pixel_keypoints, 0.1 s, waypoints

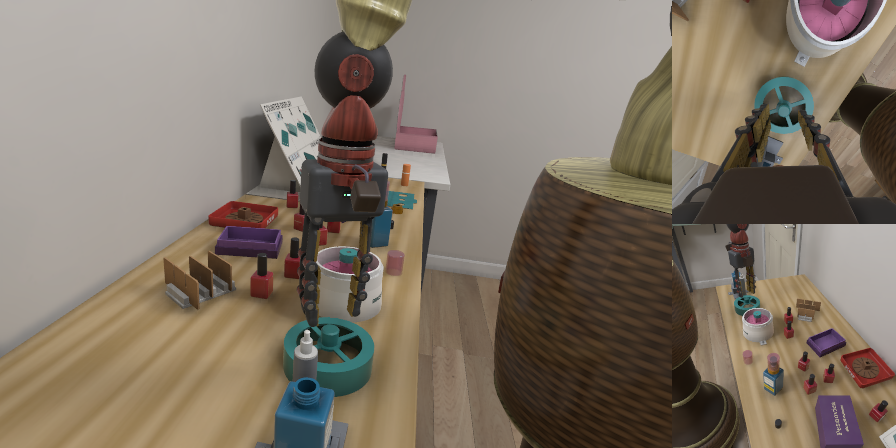R -4 99 554, -8 93 35, 95 -3 30, 46. Base. Camera 382, 7 -94 -34

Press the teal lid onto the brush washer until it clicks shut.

R502518522 B500500500
